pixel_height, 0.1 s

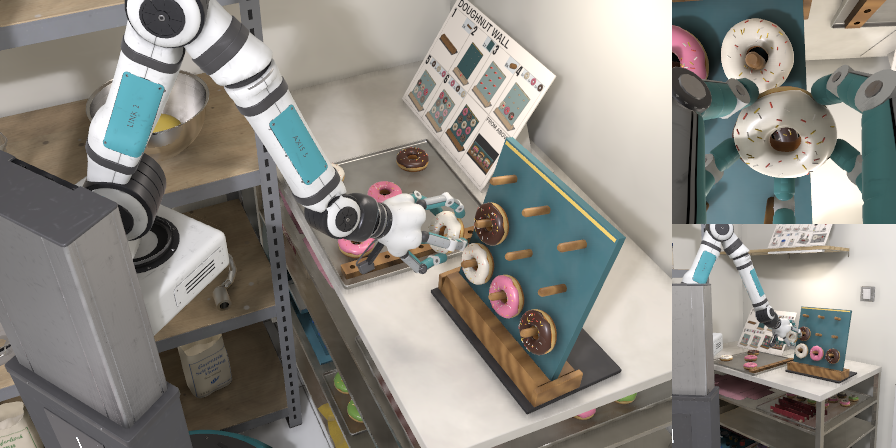R 158 947 1048, 75 53 38, 17 -72 67, 71, tips 0 -42 147, 42 -13 147, 26 36 147, -26 36 147, -40 -13 147. Base. Camera 1146, -2 66 75, 100 3 0

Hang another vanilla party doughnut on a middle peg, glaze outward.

R459244213511504487486t500503500i496501499m498497499r502497499l503501499
